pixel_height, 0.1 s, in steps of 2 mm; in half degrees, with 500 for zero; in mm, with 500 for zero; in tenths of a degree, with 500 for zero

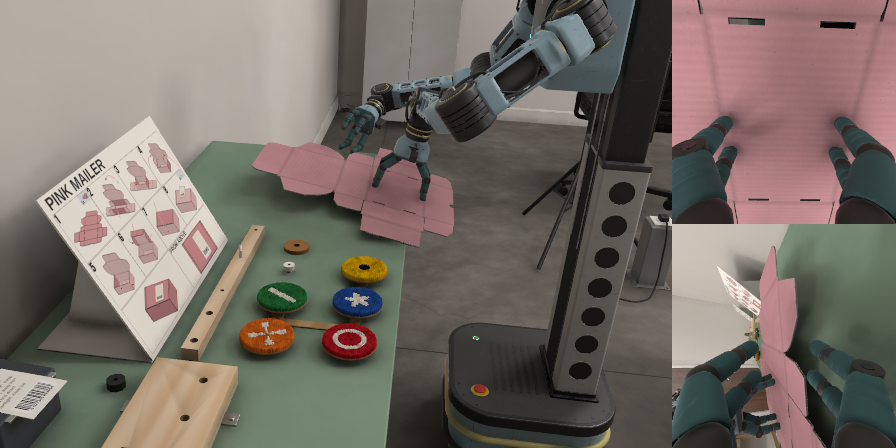R 57 601 1777, -45 29 -84, -6 93 36, 52, tips 19 -34 131, 19 34 131, -19 34 131, -19 -34 131. L 181 651 1566, -22 98 3, -97 -22 11, 105, tips 19 60 131, 19 -61 130, -19 -61 130, -19 60 131. Base. Camera 1432, 2 44 90, 100 -3 0

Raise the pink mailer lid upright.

R348138415500500500501t500500500i500500500m500500500r500500500 L399186390502500512498t500500500i500502501m500502501r500501500 B500500500
